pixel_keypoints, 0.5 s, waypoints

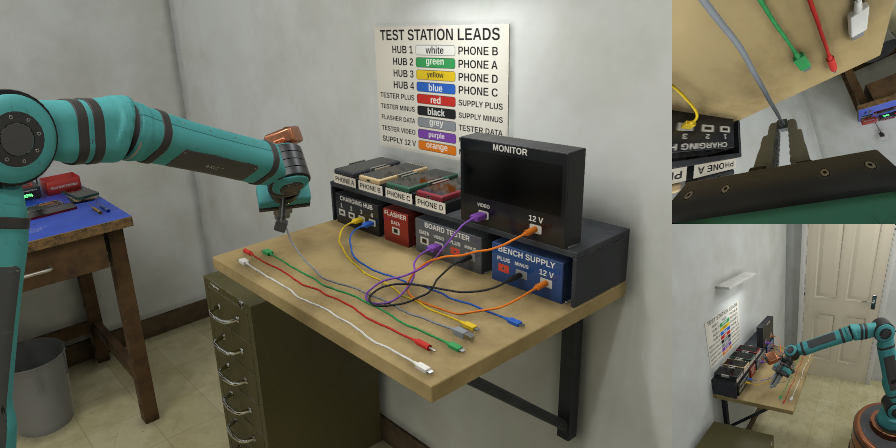R -123 -25 1460, -11 37 92, -98 13 -17, 13. Camera 535, -7 -94 -33

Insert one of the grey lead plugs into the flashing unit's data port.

R455417479482452471473452480
